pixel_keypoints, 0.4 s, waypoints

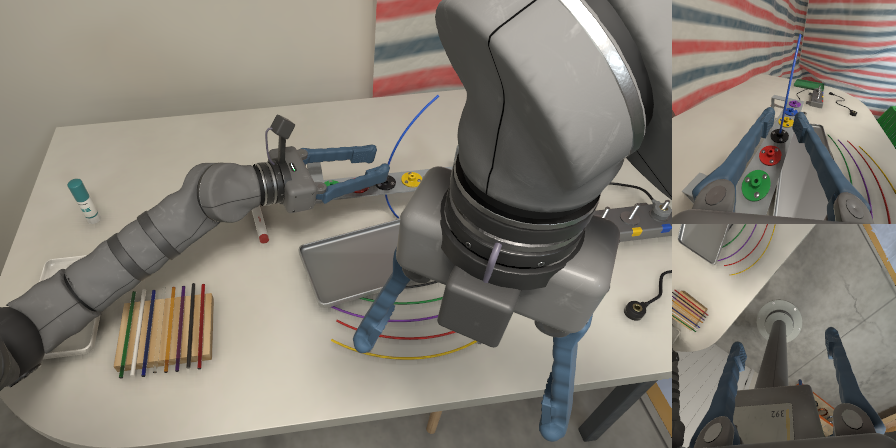R 87 104 368, 2 67 74, 88 34 -32, 124. L 59 -96 818, 91 -20 37, 39 73 -56, 30. Camera 1510, -2 -67 -74

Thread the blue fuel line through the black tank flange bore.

R654565500 L492437499561420519542391513
